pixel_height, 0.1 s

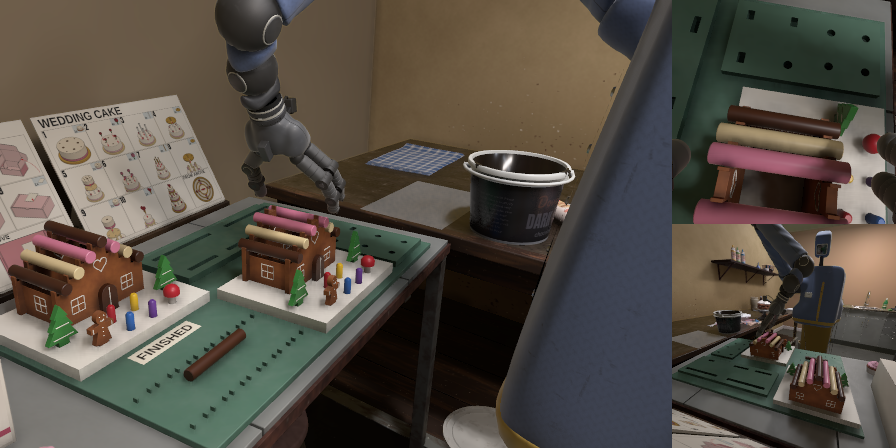R -60 324 1001, 23 87 44, 92 -5 -40, 132, tips 0 -78 176, 15 76 178, -15 76 178. Camera 503, 1 36 93, 100 -4 0

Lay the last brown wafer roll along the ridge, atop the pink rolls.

R289186200494500506494t500507501i500496500m500496500
